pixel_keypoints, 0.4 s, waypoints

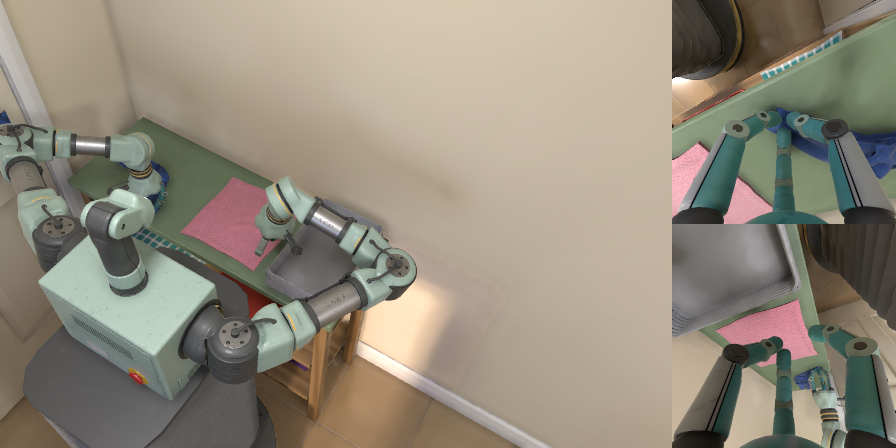R -171 33 1502, -26 38 89, -96 -2 -28, 24, tips 0 -10 147, 34 20 147, -9 5 146. L -535 -50 1722, -8 61 79, -89 -39 22, 9, tips 0 12 146, 10 -6 147, -11 -7 146. Base. Camera 1388, 7 -61 -79

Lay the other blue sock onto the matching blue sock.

R440491500438518499424518501t500500500i500500500m500500500 L308432502312471501319475502t500495500i493504499m506504500 B500500500
